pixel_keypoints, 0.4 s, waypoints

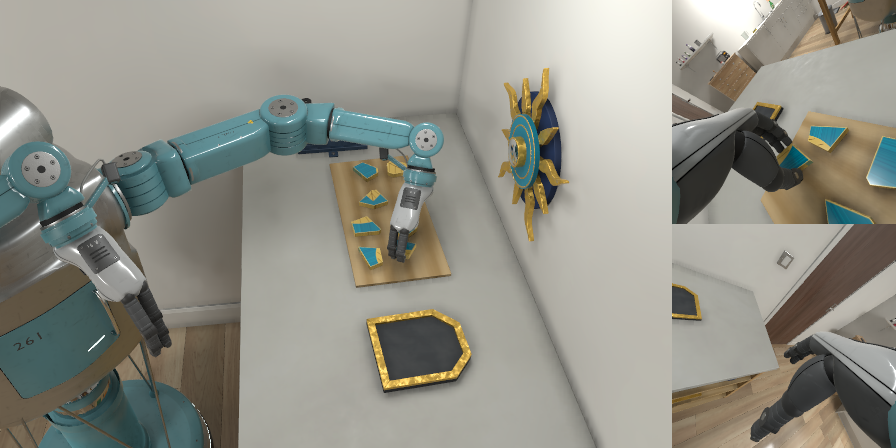R -264 122 807, 2 71 70, 71 49 -51, 96, tips 15 -12 123, 21 106 124, 4 106 125. L 134 44 1249, 3 71 70, 31 -67 67, 36, tips 15 -22 124, 24 -73 125, 6 -73 125. Camera 966, -2 -71 -70

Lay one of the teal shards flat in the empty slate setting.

R276545500278601500325674500 L565481457559536457564559462t500494499i500503500m500502500
